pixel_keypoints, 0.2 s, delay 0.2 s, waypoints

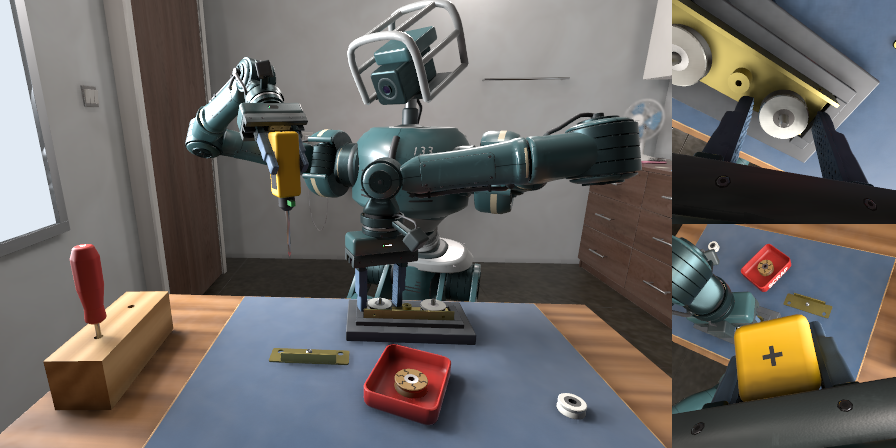R -80 -99 639, 35 85 -40, -88 14 -45, 42. L 75 130 652, 1 96 26, -96 8 -26, 53. Base. Camera 1147, -1 -96 -27

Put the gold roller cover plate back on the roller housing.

R432331500465408495438411504 L545493492522599492563591492 B500500500
